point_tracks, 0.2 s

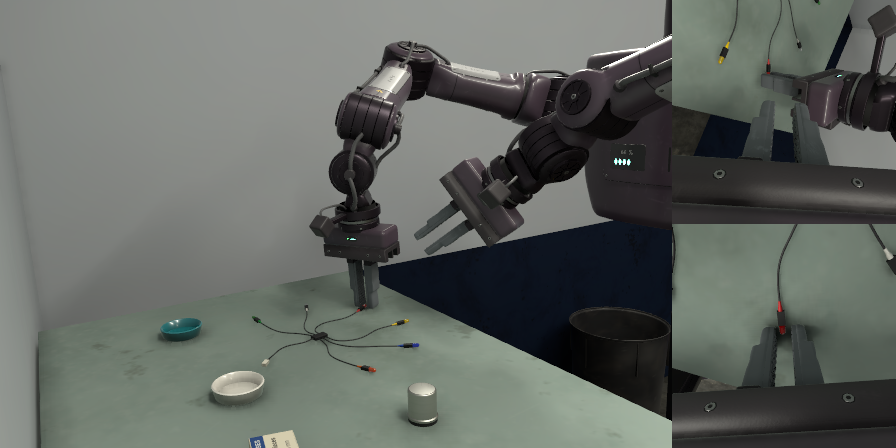R 48 118 944, 10 96 26, -83 -6 56, 13. L 132 22 843, -65 55 52, -56 -81 16, 15. Camera 319, -6 -98 -20
0: (358.2, 225.1, 0.913)
1: (374.0, 299.0, 0.935)
2: (356.4, 296.3, 0.953)
10: (495.3, 189.5, 0.780)
11: (421.0, 228.4, 0.846)
12: (435.4, 248.7, 0.840)

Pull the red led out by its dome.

0: (358.2, 225.1, 0.913)
1: (370.5, 298.6, 0.938)
2: (359.8, 296.9, 0.950)
10: (495.4, 189.5, 0.780)
11: (421.1, 228.4, 0.846)
12: (435.5, 248.7, 0.840)
